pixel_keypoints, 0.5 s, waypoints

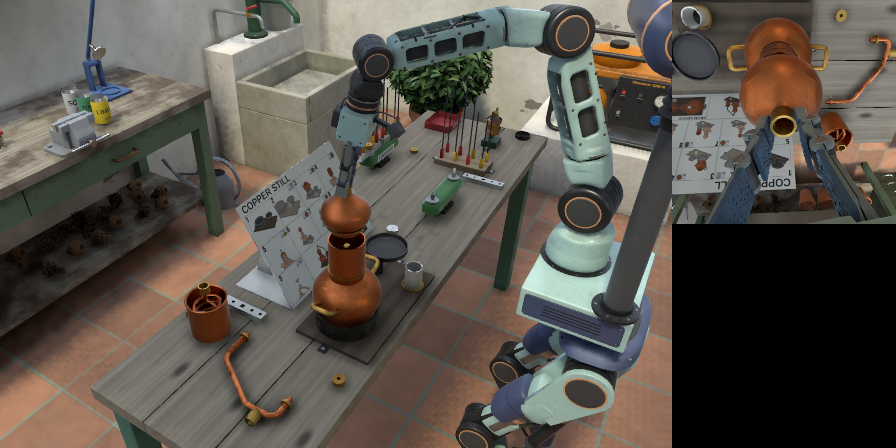R 19 -85 1216, -17 77 61, -30 55 -78, 26. Base. Camera 1787, -2 -82 -57

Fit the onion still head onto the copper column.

R519373506511439502506452509 B500500500
